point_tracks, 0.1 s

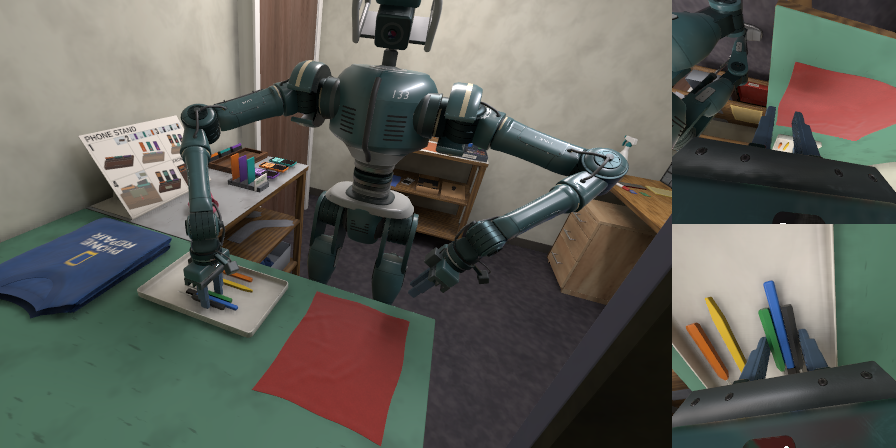R -315 186 818, -9 87 49, -33 44 -84, 41. L 195 157 792, -57 61 56, -34 44 -83, 24. Base. Camera 1417, 11 -86 -49
0: (206.2, 257.5, 0.760)
1: (218.7, 288.7, 0.844)
2: (203.1, 303.6, 0.793)
10: (451.7, 260.4, 0.725)
11: (413.0, 292.4, 0.774)
12: (415.5, 281.4, 0.810)
base: (0.000, 0.000, 0.000)

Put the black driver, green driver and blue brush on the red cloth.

0: (206.7, 254.3, 0.754)
1: (218.7, 286.5, 0.836)
2: (204.1, 300.4, 0.789)
10: (451.7, 260.3, 0.725)
11: (413.1, 292.4, 0.774)
12: (415.5, 281.4, 0.810)
